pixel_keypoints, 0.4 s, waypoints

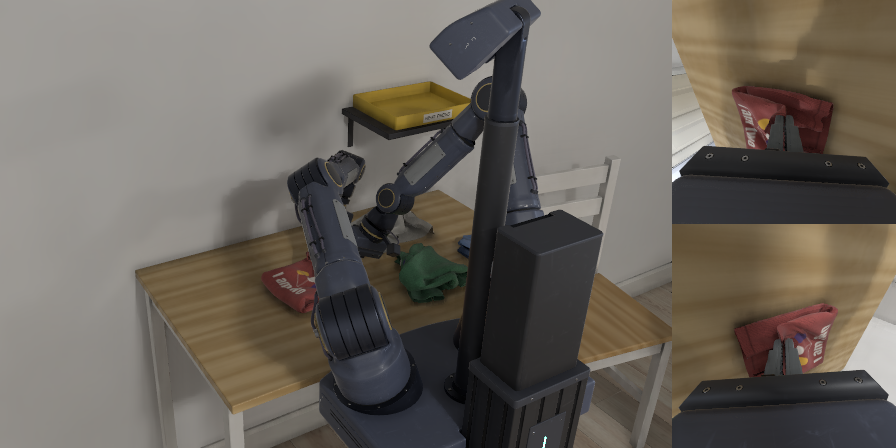R 12 116 1762, -54 77 35, -68 -16 -71, 4. L -52 69 1845, -36 93 10, 78 24 58, 2. Base. Camera 985, 2 -88 -47

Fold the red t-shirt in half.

R539525514513582510509581513 L503484513487551510482549512 B500500500
